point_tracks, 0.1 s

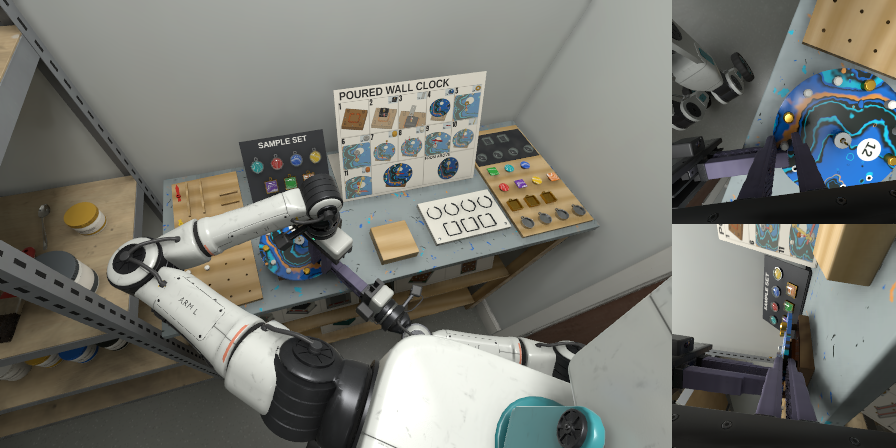R -12 92 769, -72 -61 34, -4 53 85, 6. L -35 92 747, -4 53 85, -73 -60 34, 24. Base. Camera 744, 4 -53 -85
0: (367.0, 294.4, 0.728)
1: (330.0, 258.5, 0.758)
2: (329.7, 263.0, 0.780)
10: (320.1, 236.8, 0.645)
11: (313.6, 256.1, 0.754)
12: (326.6, 267.9, 0.739)
base: (0.000, 0.000, 0.000)

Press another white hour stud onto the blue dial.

0: (366.9, 294.4, 0.729)
1: (330.0, 259.0, 0.761)
2: (329.8, 262.5, 0.778)
10: (320.1, 235.3, 0.640)
11: (313.5, 255.0, 0.749)
12: (326.7, 266.8, 0.734)
